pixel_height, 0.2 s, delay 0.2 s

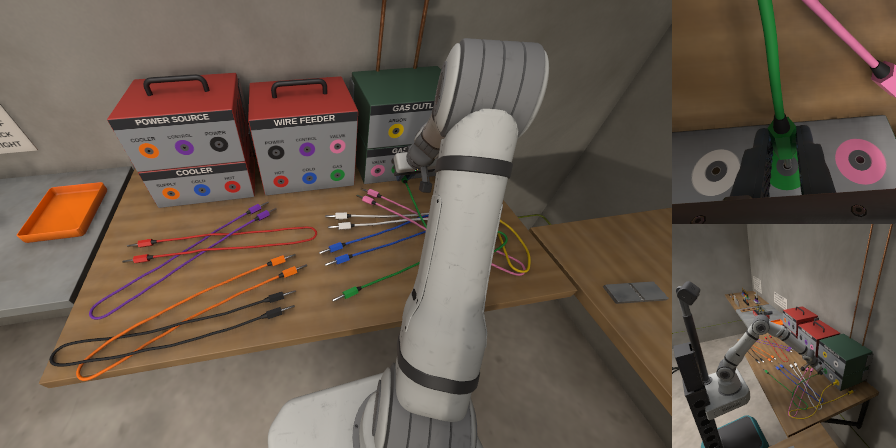R 202 567 730, -9 86 50, -98 0 -18, 18. Base. Head -15 47. Camera 624, 0 73 69, 100 0 0

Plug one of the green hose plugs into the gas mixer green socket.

R399169057500501500482 B500500500
